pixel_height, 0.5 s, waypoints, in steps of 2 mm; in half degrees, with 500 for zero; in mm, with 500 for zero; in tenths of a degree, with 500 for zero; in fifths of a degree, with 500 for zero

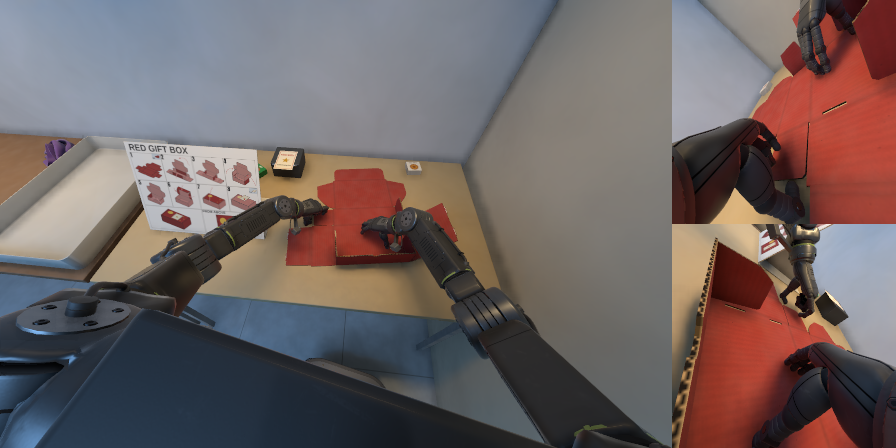R 134 679 429, 1 100 2, -78 -1 63, 81, tips 12 -10 103, 18 89 104, 3 89 105, -10 90 102, -23 87 86. L -69 688 522, 12 98 18, -82 20 -54, 28, tips 13 -11 90, 13 -67 91, 5 -37 63, -8 -34 56, -18 -33 50. Base. Head 16 54. Camera 1473, 0 81 59, 100 0 0

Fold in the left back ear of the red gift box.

R374241390494500495500t500500500i500500500m499500503r500500501l499501499 L320219390502500497501t500500500i500499500m500500500r500500500l500500500 B500500500
